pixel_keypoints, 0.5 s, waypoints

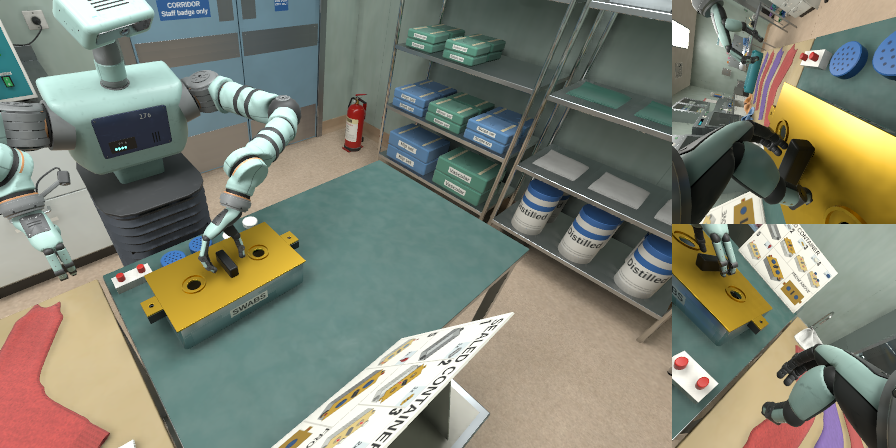R -524 79 689, -8 74 67, 65 55 -53, 34, tips 13 16 104, 18 63 105, 3 63 105. L -238 78 776, 20 91 36, 77 -37 52, 56, tips 13 -5 105, 17 -74 105, 3 -74 105. Base. Camera 1517, 6 -76 -65

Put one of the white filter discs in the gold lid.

R202490500228546502235573498i500500500m500500500 L367439476402503495369529481t500500500i500500500m500499500 B500500500
